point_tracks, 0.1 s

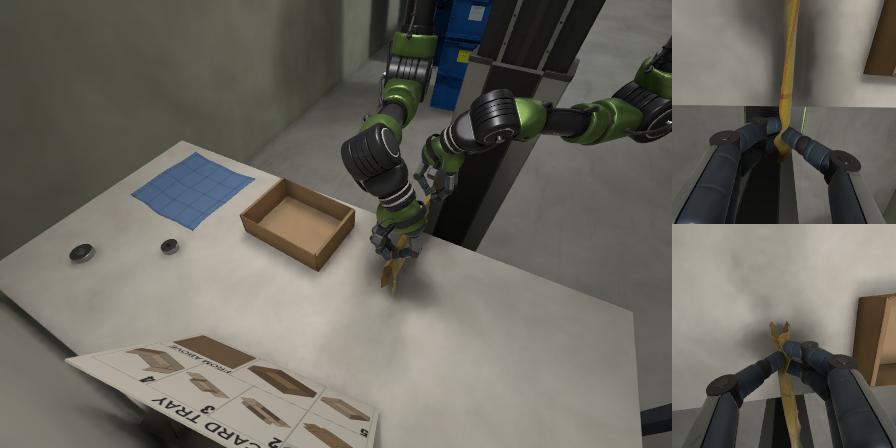R 119 60 641, 2 66 75, -83 -41 38, 0, tips 0 -7 143, 12 8 145, -12 6 145. L 235 -77 759, 2 66 75, -83 -41 38, 0, tips 0 6 143, 12 -7 145, -12 -7 145. Base. Camera 693, -2 -66 -76
0: (400.5, 212.5, 0.551)
1: (396.6, 254.1, 0.638)
2: (387.9, 249.9, 0.645)
3: (0.000, -0.007, 0.143)
4: (0.012, 0.008, 0.145)
5: (-0.012, 0.006, 0.145)
10: (442.4, 151.4, 0.668)
11: (426.5, 190.4, 0.762)
12: (434.2, 193.4, 0.755)
13: (0.000, 0.006, 0.143)
14: (0.012, -0.007, 0.145)
15: (-0.012, -0.007, 0.145)
base: (0.000, 0.000, 0.000)

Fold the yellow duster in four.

0: (399.1, 202.9, 0.556)
1: (395.4, 245.2, 0.643)
2: (386.8, 241.1, 0.651)
3: (0.000, 0.000, 0.140)
4: (0.012, 0.001, 0.143)
5: (-0.012, 0.002, 0.143)
10: (441.9, 143.9, 0.672)
11: (426.2, 183.5, 0.767)
12: (433.8, 186.5, 0.759)
13: (0.000, -0.001, 0.140)
14: (0.012, -0.002, 0.143)
15: (-0.012, -0.001, 0.143)
